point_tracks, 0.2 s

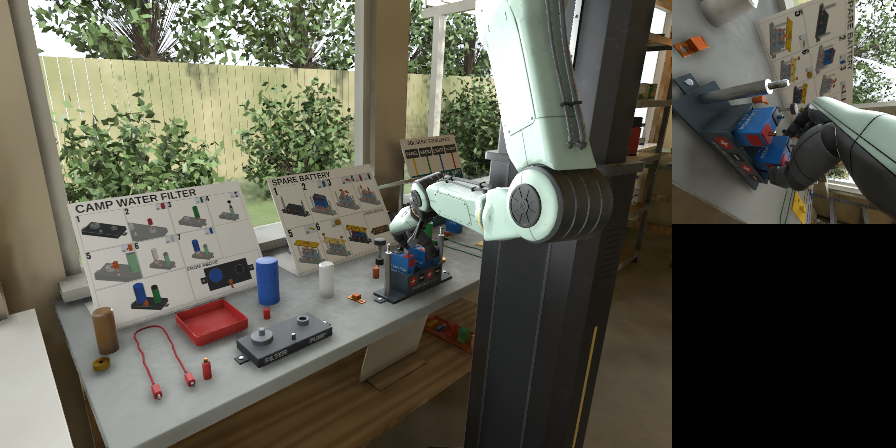R 220 69 1097, 47 65 60, -64 -22 73, 32, tips 20 22 148, 19 91 150, 8 54 76, -13 52 67. Base. Camera 481, -1 -96 -28
0: (401.1, 219.4, 1.024)
1: (426.1, 251.6, 1.078)
2: (410.5, 246.4, 1.116)
3: (0.020, 0.022, 0.148)
4: (0.019, 0.091, 0.150)
5: (0.008, 0.054, 0.076)
6: (-0.013, 0.052, 0.067)
base: (0.000, 0.000, 0.000)

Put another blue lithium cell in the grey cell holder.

0: (401.0, 220.1, 1.025)
1: (423.6, 251.4, 1.084)
2: (412.6, 247.7, 1.111)
3: (0.021, 0.042, 0.144)
4: (0.022, 0.070, 0.146)
5: (0.008, 0.055, 0.076)
6: (-0.013, 0.052, 0.068)
